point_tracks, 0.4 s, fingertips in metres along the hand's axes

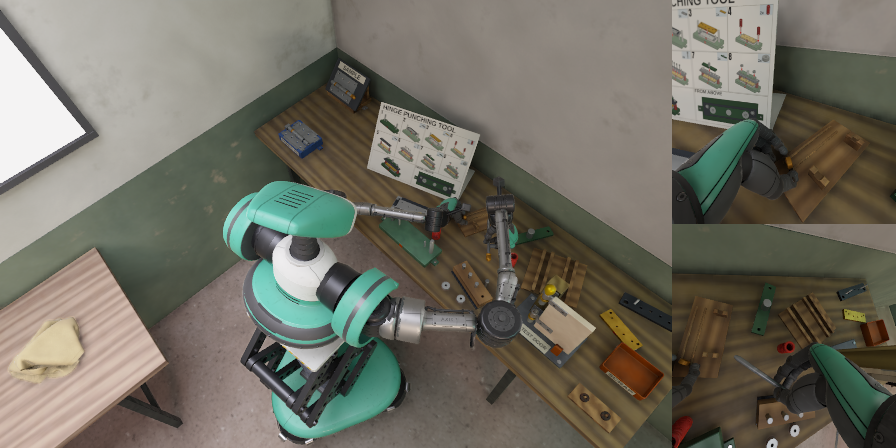R 475 55 1416, -33 46 83, 93 30 20, 3, tips 15 38 124, 24 56 125, 5 56 125, -10 43 56, -22 42 51. L 446 -24 1601, 65 42 63, -2 84 -54, 16, tips 17 -26 124, 15 -69 125, 7 -44 75, -10 -40 66, -22 -39 60. Base. Camera 1402, -11 -53 -84
0: (514.1, 222.9, 1.317)
1: (485.6, 239.7, 1.414)
2: (492.0, 241.8, 1.418)
3 thumb: (0.015, 0.038, 0.124)
4 index: (0.024, 0.056, 0.125)
5 middle: (0.005, 0.056, 0.125)
6 ring: (-0.010, 0.043, 0.056)
7 little: (-0.022, 0.042, 0.051)
10: (445.4, 200.6, 1.525)
11: (463.2, 220.4, 1.591)
12: (461.9, 211.8, 1.610)
13 thumb: (0.017, -0.026, 0.124)
14 index: (0.015, -0.069, 0.125)
15 middle: (0.007, -0.044, 0.075)
16 ring: (-0.010, -0.040, 0.066)
17 little: (-0.022, -0.039, 0.060)
base: (0.000, 0.000, 0.000)

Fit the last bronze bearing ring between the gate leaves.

0: (514.2, 222.8, 1.317)
1: (486.2, 239.8, 1.414)
2: (491.8, 241.6, 1.418)
3 thumb: (0.018, 0.055, 0.118)
4 index: (0.022, 0.046, 0.122)
5 middle: (0.005, 0.047, 0.120)
6 ring: (-0.011, 0.043, 0.056)
10: (446.1, 200.7, 1.523)
11: (463.5, 220.0, 1.591)
12: (462.2, 212.0, 1.609)
13 thumb: (0.015, -0.027, 0.124)
14 index: (0.015, -0.065, 0.125)
15 middle: (0.006, -0.044, 0.075)
16 ring: (-0.010, -0.040, 0.067)
17 little: (-0.021, -0.039, 0.059)
